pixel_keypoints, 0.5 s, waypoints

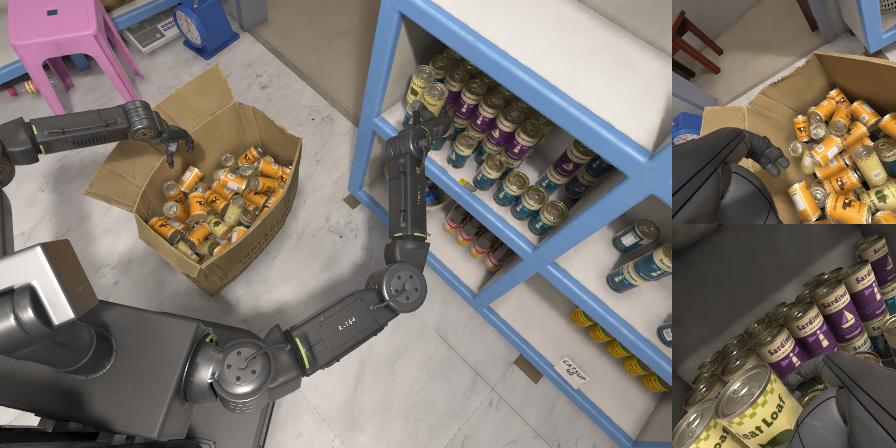R 230 -284 983, -8 -71 70, 98 8 19, 47, tips 12 10 105, 19 70 105, 5 71 105, -8 36 47, -18 35 43. L -419 -181 1098, -18 61 77, -38 68 -63, 62, tips 13 -2 104, 20 -76 105, 6 -76 106, -8 -33 55, -18 -33 50. Base. Camera 1364, 7 -45 -89

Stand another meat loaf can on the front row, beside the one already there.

R613357524590315524610318520t503527494i499485498m500486498r500499500l500500500 L339345500t500500500i500500500m500500500l499500499 B500500500
